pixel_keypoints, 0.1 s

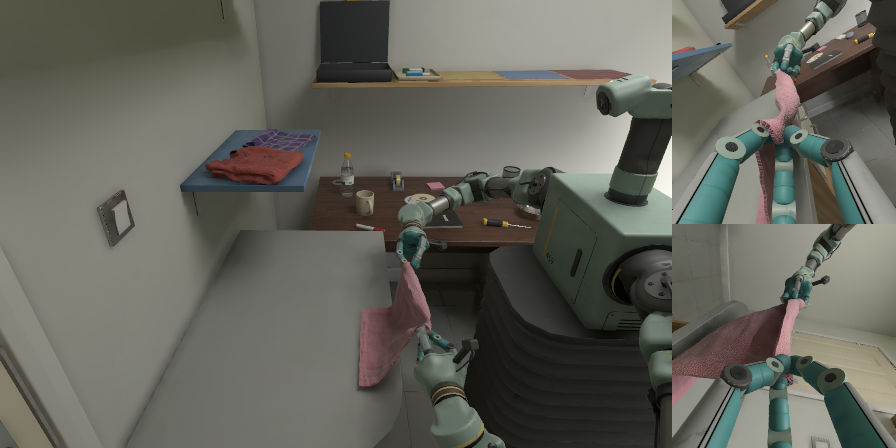R 210 111 1048, -14 55 -82, -37 -80 -47, 0, tips 0 0 145, 1 9 149, -12 0 149. L 193 238 819, -1 -40 91, 100 -2 0, 0, tips 0 7 148, 9 -6 149, -6 -3 149. Base. Camera 1543, -2 -88 -48

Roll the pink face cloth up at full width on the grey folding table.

R572514490575563497571542482t500518488i475477477m532489478 L599723484595658486577658487t500480489i475515482m524514482 B500500500
